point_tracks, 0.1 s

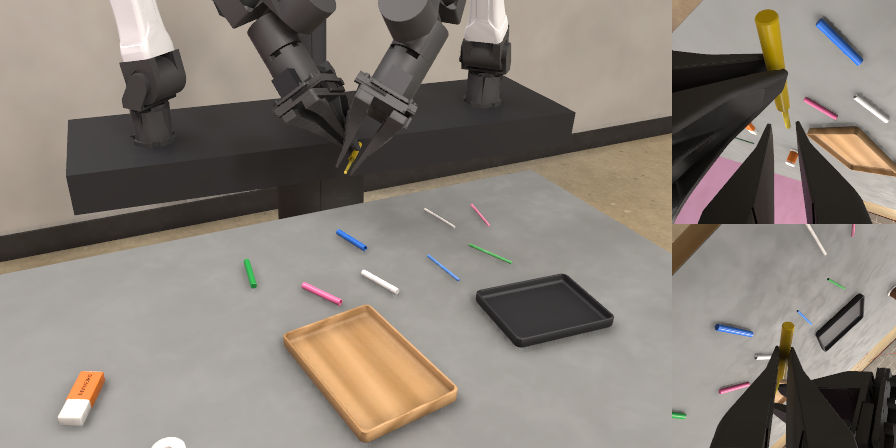R 22 -108 894, 50 86 -5, 77 -47 -43, 7. L 16 -79 839, -50 87 -6, 86 50 5, 17. Camera 453, 1 -87 -49
0: (306.9, 70.1, 0.900)
1: (343.1, 149.5, 0.900)
2: (358.5, 139.2, 0.888)
10: (392.8, 82.8, 0.847)
11: (359.6, 169.3, 0.840)
12: (334.5, 154.7, 0.839)

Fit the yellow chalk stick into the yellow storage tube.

0: (306.8, 70.2, 0.900)
1: (343.8, 149.1, 0.900)
2: (357.7, 139.8, 0.889)
10: (395.1, 86.1, 0.850)
11: (362.3, 172.5, 0.845)
12: (337.3, 158.1, 0.843)
